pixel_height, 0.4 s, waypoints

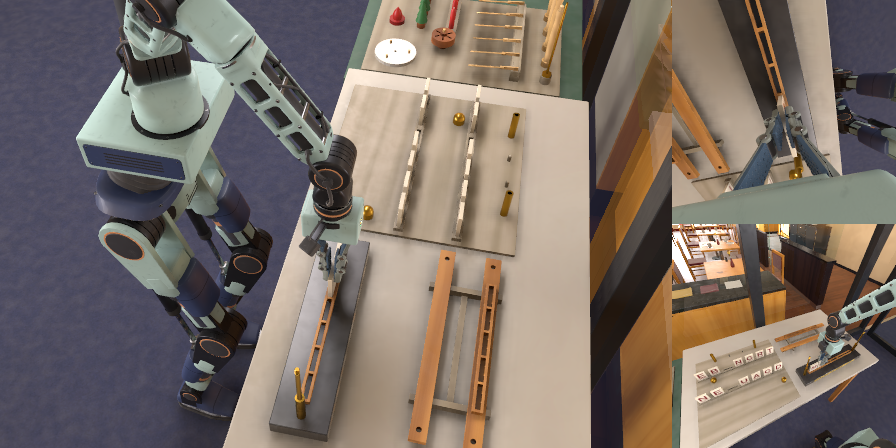R -6 1055 751, 0 100 0, -98 0 21, 7. Base. Camera 1145, 0 77 63, 100 0 0

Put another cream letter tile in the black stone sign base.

R332270089500499499519
